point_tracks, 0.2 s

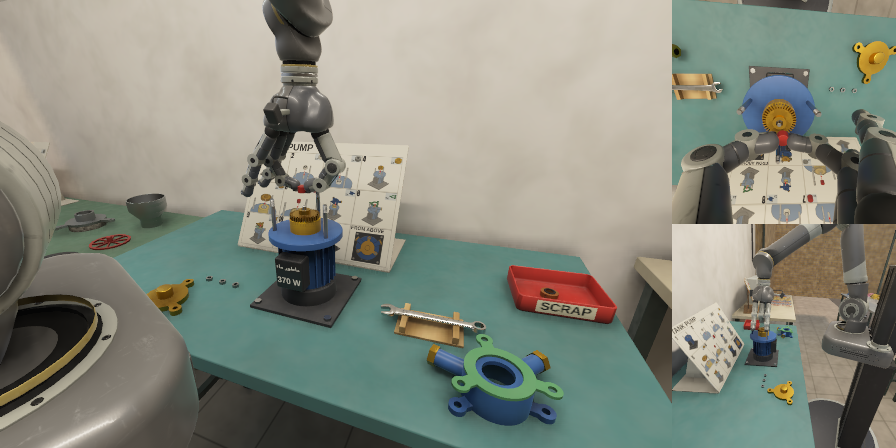R -63 -63 591, -2 92 38, -92 -17 34, 9, tips 0 -18 157, 30 97 176, 0 14 160, -30 102 174. Camera 371, -2 -93 -36
0: (299.3, 119.7, 0.545)
1: (307.6, 189.6, 0.586)
2: (293.6, 187.5, 0.596)
3: (0.000, -0.018, 0.157)
4: (0.030, 0.097, 0.176)
5: (0.000, 0.014, 0.160)
6: (-0.030, 0.102, 0.174)

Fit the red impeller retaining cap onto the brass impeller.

0: (301.3, 126.8, 0.547)
1: (307.6, 195.6, 0.589)
2: (297.8, 194.2, 0.596)
3: (0.000, -0.004, 0.149)
5: (0.000, -0.011, 0.144)
6: (-0.030, 0.108, 0.170)
